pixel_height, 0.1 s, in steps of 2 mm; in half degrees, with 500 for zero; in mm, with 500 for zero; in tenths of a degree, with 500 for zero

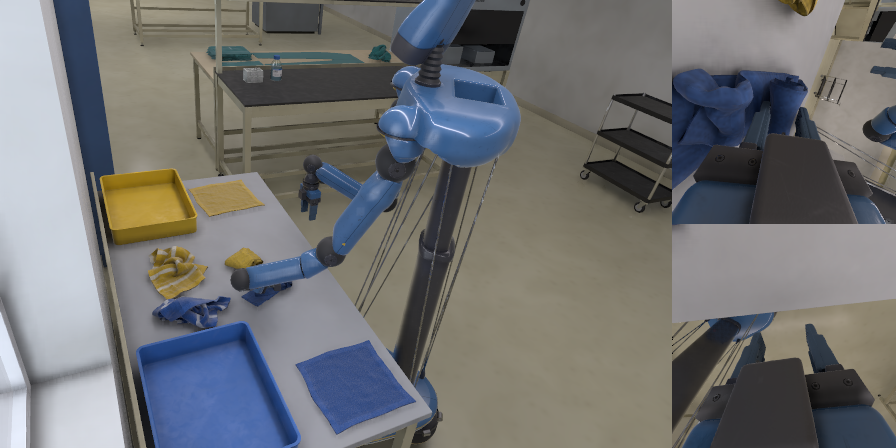R 1 1072 1744, 0 100 0, -51 0 86, 59. L -100 1183 1441, 44 51 74, 35 -85 39, 38. Base. Camera 2045, 6 54 84, 99 -11 0

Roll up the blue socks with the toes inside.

R307212487 L272278432493500507500 B500500500
